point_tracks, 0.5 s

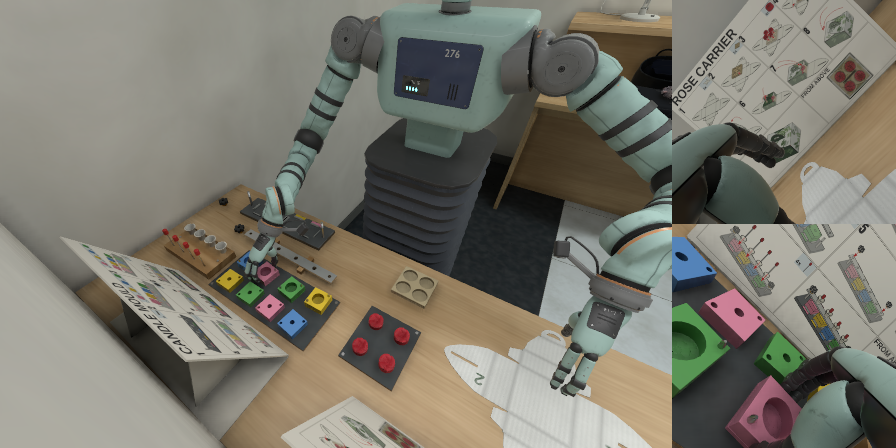R -189 128 820, 3 74 68, -66 52 -54, 44, tips 13 12 104, 17 68 105, 3 69 105. L 355 208 475, 3 74 68, 56 -58 60, 81, tips 13 10 103, 18 -89 104, 3 -89 105. Base. Camera 1467, -3 -74 -67
0: (255.6, 239.5, 0.739)
1: (274.0, 263.6, 0.837)
2: (255.3, 278.1, 0.802)
3: (0.013, 0.012, 0.104)
4: (0.017, 0.068, 0.105)
5: (0.003, 0.069, 0.105)
10: (606.3, 315.3, 0.394)
11: (565.8, 330.7, 0.505)
12: (558.8, 384.9, 0.445)
13: (0.013, 0.010, 0.103)
14: (0.018, -0.089, 0.104)
15: (0.003, -0.089, 0.105)
base: (0.000, 0.000, 0.000)

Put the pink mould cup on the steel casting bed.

0: (265.3, 217.1, 0.741)
1: (280.7, 245.0, 0.836)
2: (266.6, 255.9, 0.808)
3: (0.013, 0.019, 0.104)
4: (0.017, 0.062, 0.105)
5: (0.003, 0.064, 0.105)
10: (606.4, 315.2, 0.394)
11: (565.9, 330.6, 0.505)
12: (558.9, 384.8, 0.445)
